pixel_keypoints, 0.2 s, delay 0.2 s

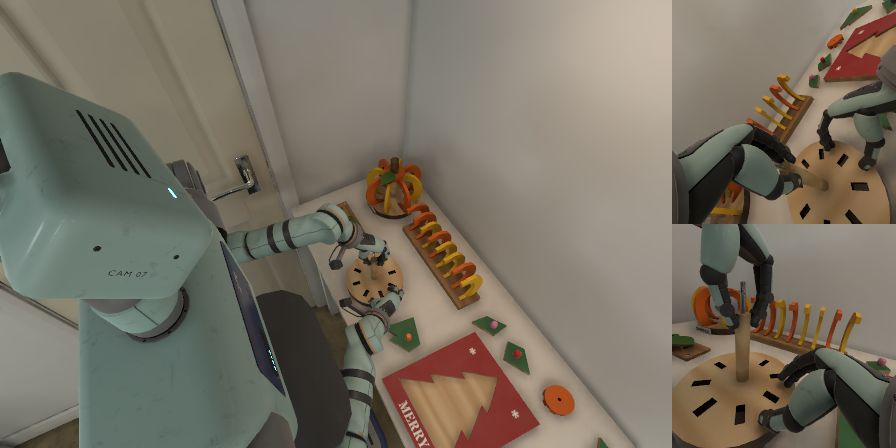R 122 190 970, -11 -1 99, 89 -45 9, 42, tips 13 12 105, 18 66 105, 4 66 106. L 98 96 943, 10 59 80, -98 18 -1, 12, tips 13 -27 104, 20 -51 105, 6 -52 105. Base. Camera 936, -10 -59 -80

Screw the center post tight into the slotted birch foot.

R557622505533616504556598505t494496500m499500500 L536514502534551507540556497t500489497i499504499m500505498 B500500500
